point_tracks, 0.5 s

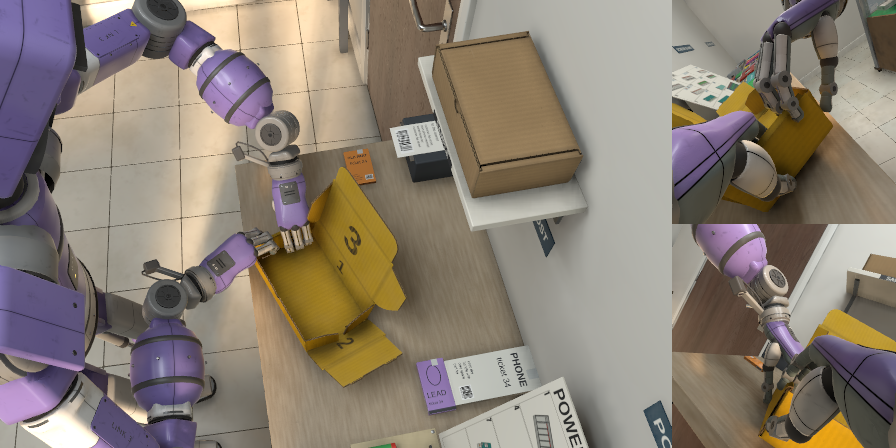R -155 49 1279, 37 -1 93, 66 -70 -28, 32, tips 15 22 124, 21 70 125, 4 68 124, -13 72 122. L -89 26 1337, 6 58 81, -22 -78 58, 9, tips 16 -41 124, 21 -71 125, 4 -59 125, -13 -59 122. Base. Camera 1214, -2 -48 -88
0: (220.3, 251.9, 1.168)
1: (245.4, 258.0, 1.286)
2: (262.4, 239.2, 1.272)
3: (0.015, 0.022, 0.124)
4: (0.021, 0.070, 0.125)
5: (0.004, 0.068, 0.124)
6: (-0.013, 0.072, 0.122)
10: (283.1, 199.2, 1.240)
11: (288.9, 230.3, 1.346)
12: (291.5, 242.0, 1.329)
13: (0.016, -0.041, 0.124)
14: (0.021, -0.071, 0.125)
15: (0.004, -0.059, 0.125)
16: (-0.013, -0.059, 0.122)
base: (0.000, 0.000, 0.000)

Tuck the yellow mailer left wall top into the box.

0: (218.4, 247.7, 1.180)
1: (245.9, 256.0, 1.297)
2: (265.0, 236.9, 1.279)
4: (0.017, 0.055, 0.121)
5: (0.014, 0.093, 0.127)
10: (287.0, 200.4, 1.248)
11: (292.6, 232.7, 1.351)
12: (294.4, 240.7, 1.339)
13: (0.018, -0.066, 0.113)
14: (0.021, -0.057, 0.122)
15: (0.005, -0.051, 0.121)
16: (-0.013, -0.060, 0.122)
